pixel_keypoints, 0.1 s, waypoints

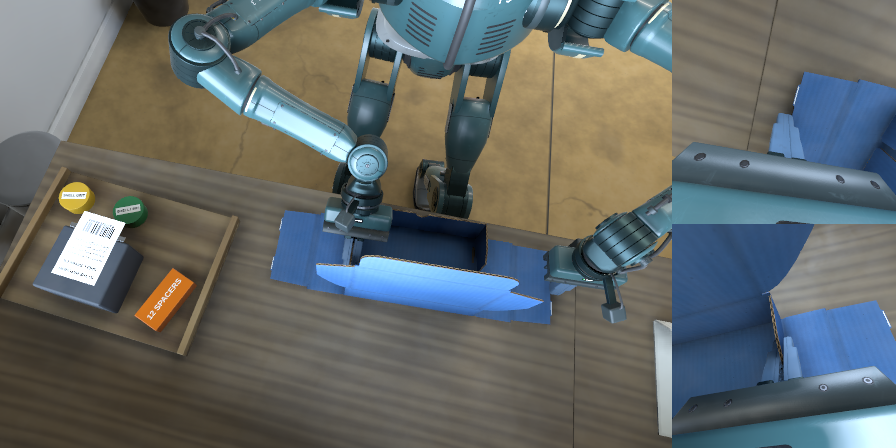R 25 75 835, -13 87 48, -99 -17 4, 2. L 399 114 835, -2 45 89, -99 -15 5, 0. Base. Camera 828, 2 -36 -93

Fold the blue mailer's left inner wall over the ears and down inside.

R523476517517563514507561514 L764554479714588481724591483 B500500500
